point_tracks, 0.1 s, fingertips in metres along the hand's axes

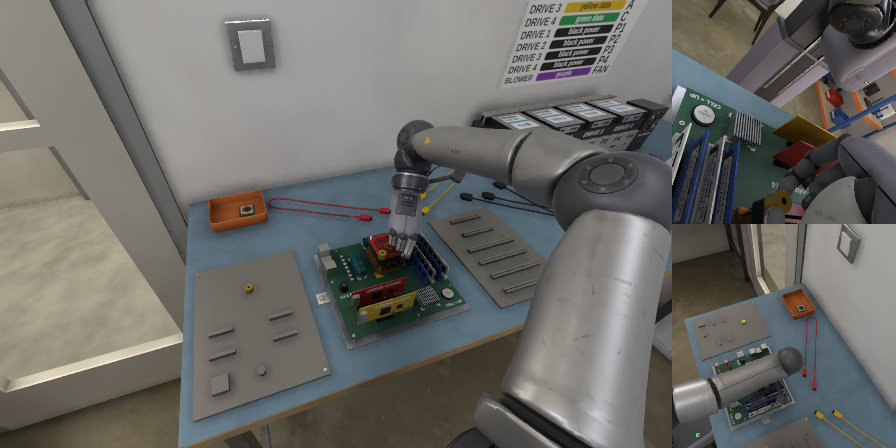R 129 52 567, 1 74 67, -27 65 -71, 4, tips 14 27 90, 16 49 91, 6 38 52, -9 36 47. Base. Head -30 42. Camera 475, 0 -74 -67
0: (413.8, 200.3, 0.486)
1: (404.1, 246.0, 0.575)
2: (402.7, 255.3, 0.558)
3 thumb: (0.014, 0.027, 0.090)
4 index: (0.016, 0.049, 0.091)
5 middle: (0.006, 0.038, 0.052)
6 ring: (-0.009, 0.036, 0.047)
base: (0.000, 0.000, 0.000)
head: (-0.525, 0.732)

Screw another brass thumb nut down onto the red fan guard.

0: (414.3, 199.7, 0.489)
1: (406.8, 247.6, 0.574)
2: (399.9, 252.7, 0.564)
3 thumb: (0.016, 0.035, 0.086)
4 index: (0.017, 0.041, 0.086)
head: (-0.527, 0.732)
